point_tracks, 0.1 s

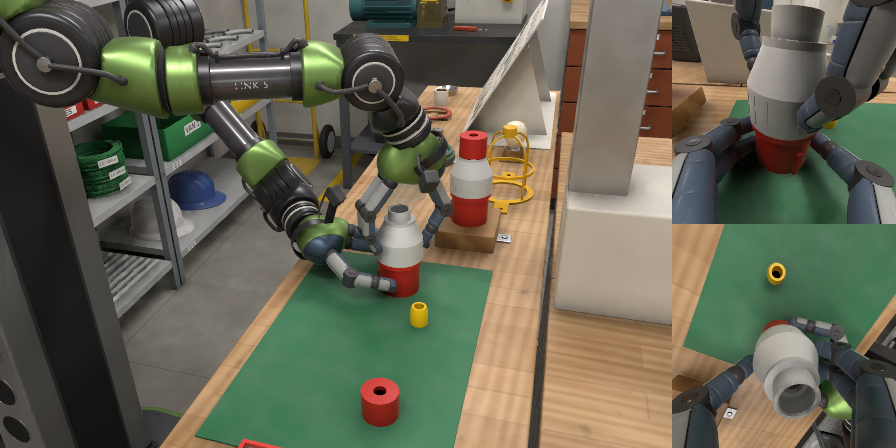R 87 20 848, -9 90 43, -96 4 -27, 54, tips 0 -36 145, 12 36 146, -12 35 146. L 82 66 872, 87 39 -29, -45 43 -78, 49, tips 0 33 145, 12 -33 147, -12 -34 147. Camera 492, -5 -88 -46
0: (411.9, 153.9, 0.796)
1: (424.8, 236.4, 0.858)
2: (373.5, 238.8, 0.838)
3: (0.000, -0.036, 0.145)
4: (0.012, 0.036, 0.146)
5: (-0.012, 0.035, 0.146)
10: (319.3, 236.2, 0.907)
11: (384.4, 282.9, 0.845)
12: (403.1, 258.4, 0.899)
13: (0.000, 0.033, 0.145)
14: (0.012, -0.033, 0.147)
15: (-0.012, -0.034, 0.147)

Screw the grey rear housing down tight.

0: (412.1, 153.8, 0.796)
1: (419.9, 236.7, 0.856)
2: (378.7, 238.3, 0.840)
3: (0.000, -0.011, 0.138)
4: (0.012, 0.016, 0.142)
5: (-0.012, 0.017, 0.142)
10: (316.3, 239.3, 0.898)
11: (388.6, 280.2, 0.850)
12: (399.9, 260.2, 0.895)
13: (0.000, 0.010, 0.139)
14: (0.012, -0.014, 0.142)
15: (-0.012, -0.013, 0.142)
